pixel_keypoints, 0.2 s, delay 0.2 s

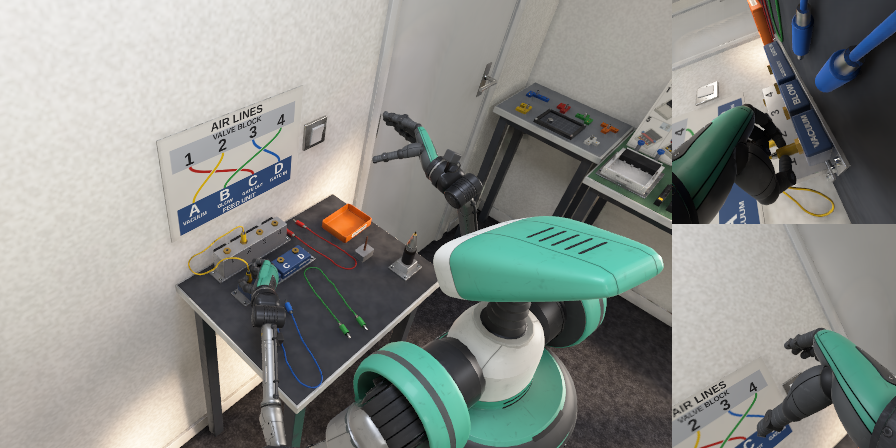R 107 -197 1152, -95 -14 28, 24 -90 37, 96, tips 15 -12 123, 21 106 124, 4 106 125, -13 107 122, -28 104 102. L -235 130 1326, -77 -19 61, -61 52 -60, 4, tips 17 -34 107, 18 -59 109, 6 -45 62, -10 -43 56, -22 -42 51. Base. Camera 1076, 11 -73 -68

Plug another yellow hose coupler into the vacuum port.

R598377500 L456565457418565460426550466t500510499i499488498m500501506r500501503l501501502 B500500500
